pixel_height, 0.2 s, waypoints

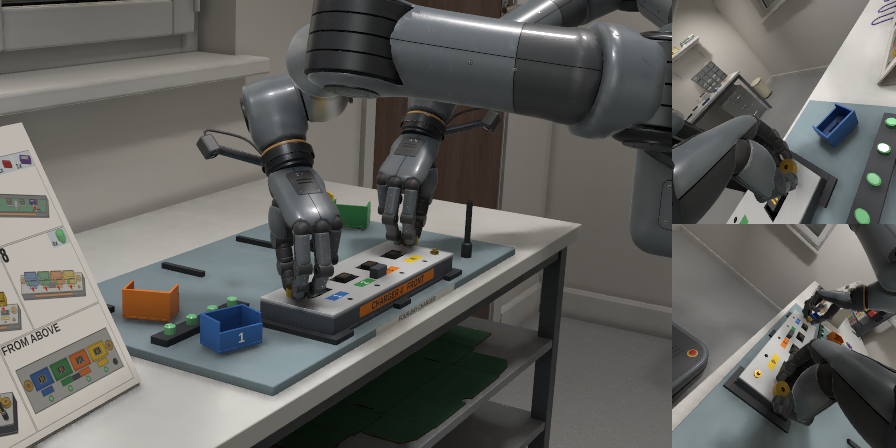R 120 411 1515, 1 100 0, -48 1 -87, 18, tips 16 32 123, 25 67 125, 6 65 124, -13 41 58. L -31 411 1266, 0 100 0, -50 0 86, 17, tips 17 -30 123, 25 -64 125, 6 -62 124, -13 -41 59. Base. Camera 476, 1 26 97, 100 -4 0

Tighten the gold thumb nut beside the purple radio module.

R411231066499527500485t502510497i499493498m500494498r500500501 L296283065500527500485t501488496i499505498m500505498r500499498 B500500500
